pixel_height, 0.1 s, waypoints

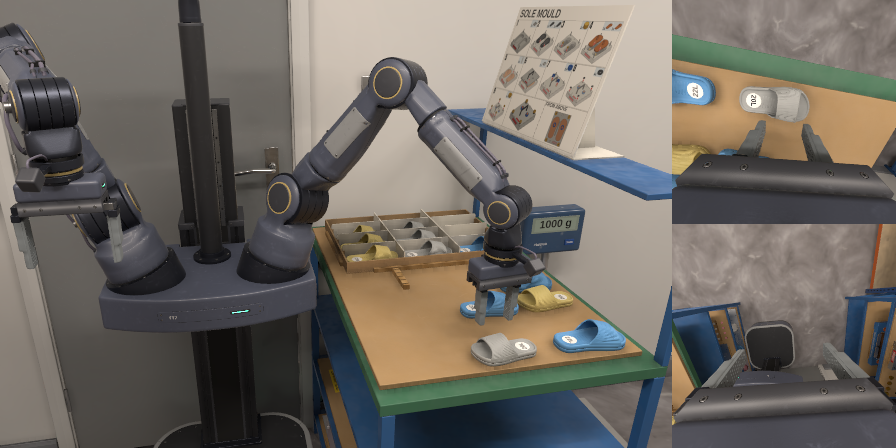R -389 336 735, 0 100 0, -98 0 -18, 110. L 306 548 917, 0 100 1, -96 0 -29, 51. Base. Camera 642, 0 36 93, 100 0 0

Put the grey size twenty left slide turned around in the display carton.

R074255306 L497324085499504500500 B500500500
